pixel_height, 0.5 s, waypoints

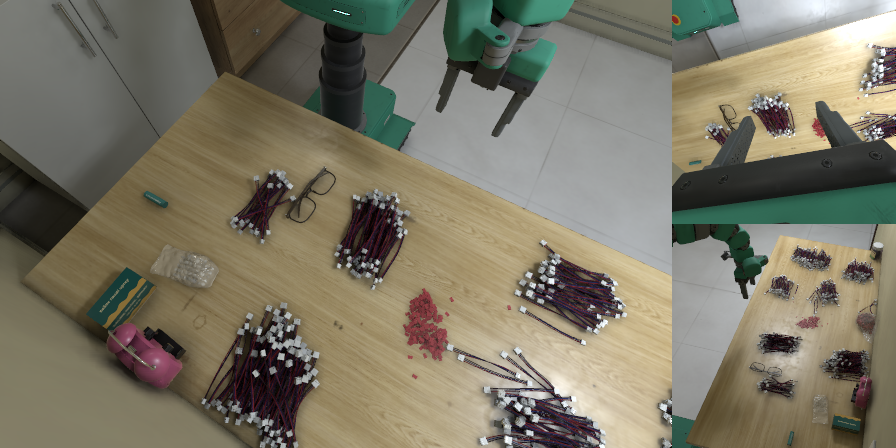R 196 423 379, -6 99 -9, 86 1 -52, 77. Camera 651, 0 90 43, 100 0 0

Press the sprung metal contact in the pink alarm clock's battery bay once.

R392157202485502510484
